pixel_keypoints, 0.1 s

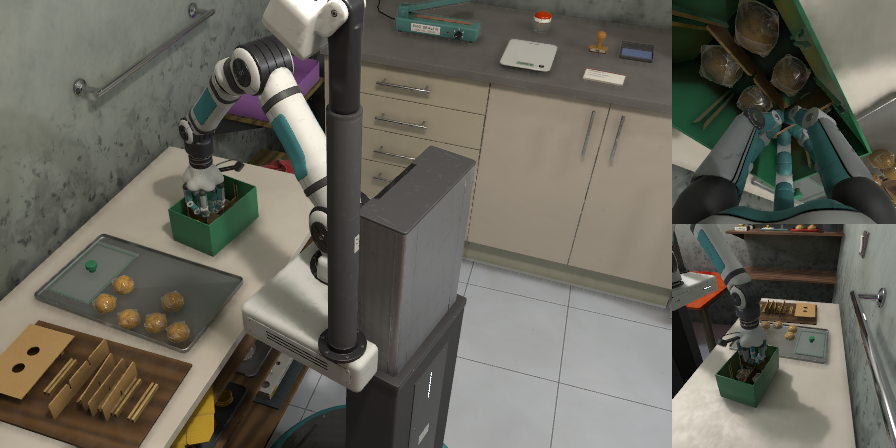R -345 -36 1892, -1 80 60, -52 51 -69, 7, tips 0 -11 147, 11 -4 147, 7 9 147, -7 9 147, -11 -4 147. Base. Camera 1223, 0 -79 -62

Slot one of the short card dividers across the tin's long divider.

R368429504374482502370486505t500501500i486513489m491485489r509485489l514513489 B500500500
